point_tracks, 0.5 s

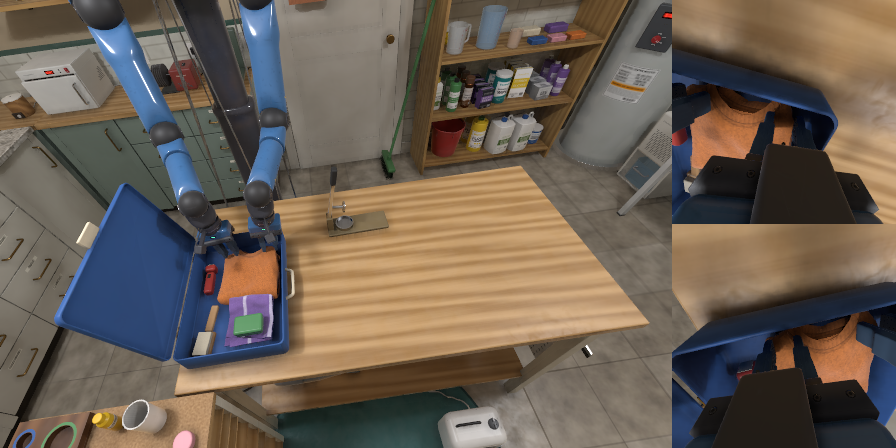R -345 92 1011, 21 65 73, 97 -23 -7, 27. L -217 72 1012, -1 69 72, 98 -13 14, 28. Base. Camera 837, -8 -65 -75
0: (211.2, 227.5, 0.924)
1: (222.9, 252.7, 1.012)
2: (236.4, 249.4, 1.009)
10: (263.0, 219.3, 0.925)
11: (276.2, 243.9, 1.015)
12: (261.5, 245.9, 1.009)
base: (0.000, 0.000, 0.000)

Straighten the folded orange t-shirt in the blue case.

0: (213.3, 231.3, 0.938)
1: (224.7, 255.8, 1.027)
2: (237.8, 252.7, 1.023)
10: (264.1, 223.0, 0.940)
11: (276.5, 247.1, 1.030)
12: (262.6, 249.0, 1.023)
